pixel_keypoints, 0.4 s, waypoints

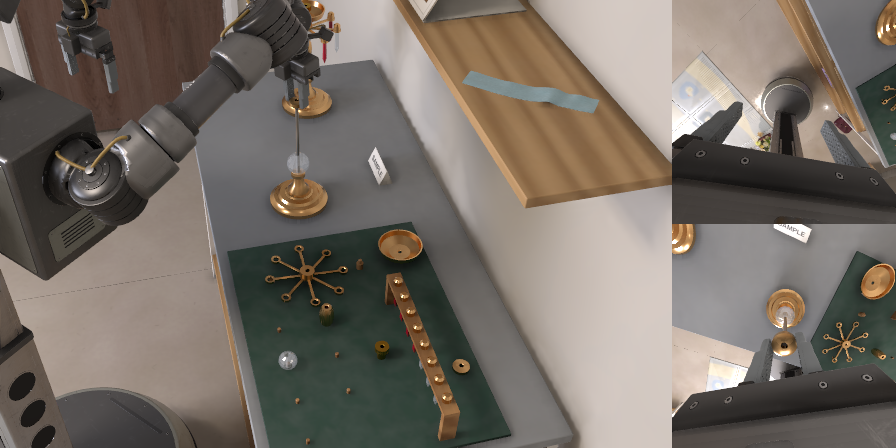R -86 -276 1803, 3 70 71, 74 46 -49, 32. L -514 -311 1732, -1 74 68, 82 39 -41, 110. Base. Camera 1312, 1 -74 -68

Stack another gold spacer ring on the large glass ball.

R438303510457341515463346524 L247204500 B500500500
